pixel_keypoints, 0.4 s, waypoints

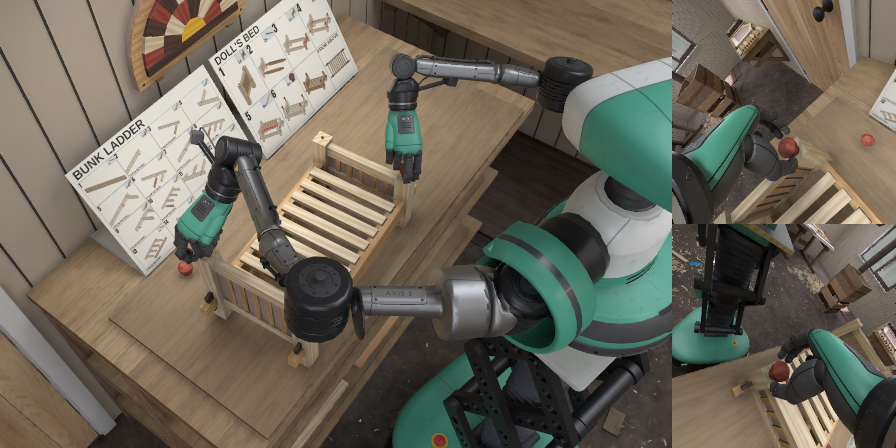R 157 -124 1438, 0 58 81, 8 81 -58, 39, tips 15 19 125, 23 74 126, 6 74 125, -10 40 66, -21 39 59. L -252 39 1247, 0 56 83, 72 -57 39, 40, tips 15 -20 124, 23 -74 126, 6 -74 126, -10 -40 66, -22 -39 59. Base. Camera 1320, 0 -58 -82

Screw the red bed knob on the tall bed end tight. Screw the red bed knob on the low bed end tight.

R576358500566401498575427502t500500500m500501500r500501499l501499500 L357474500379512503358549496t500501500i500500500m500500500r500500500l500500500 B500500500
